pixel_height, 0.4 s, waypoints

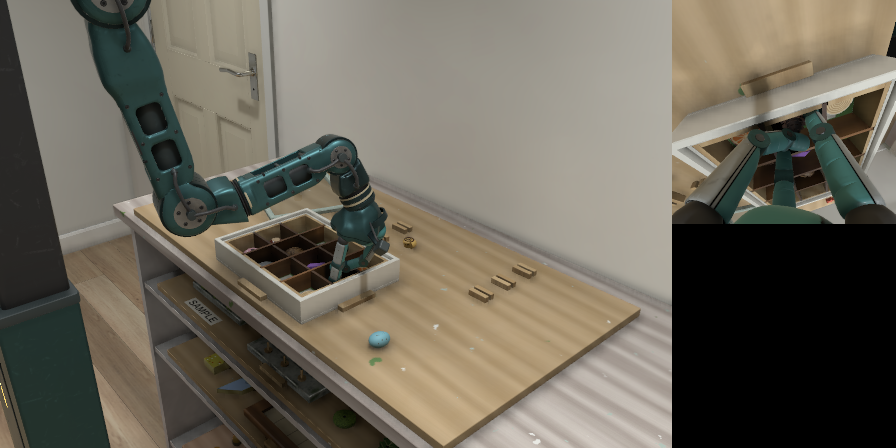R 9 645 1076, -23 97 3, -97 -23 11, 41, tips 0 24 132, 29 17 164, -26 15 164. Base. Camera 694, 0 45 90, 100 1 0

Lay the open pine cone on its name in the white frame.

R344275050500500500504t500501496i504502500m492505500 B500500500
